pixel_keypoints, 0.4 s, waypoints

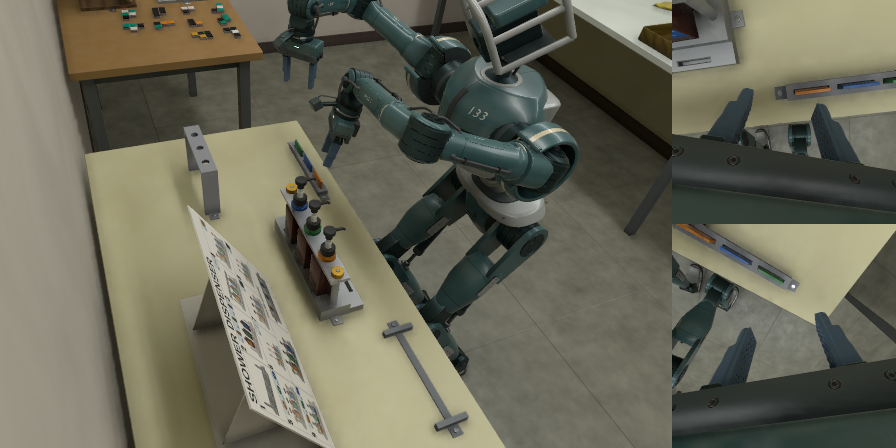R -101 -392 1496, -9 71 69, -91 -35 24, 63. L -23 -178 1418, -37 75 55, -7 -61 79, 62. Base. Camera 995, 9 -72 -69

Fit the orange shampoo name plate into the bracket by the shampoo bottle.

R464223500476292500449278500 L501347543478390535488417544 B500500500
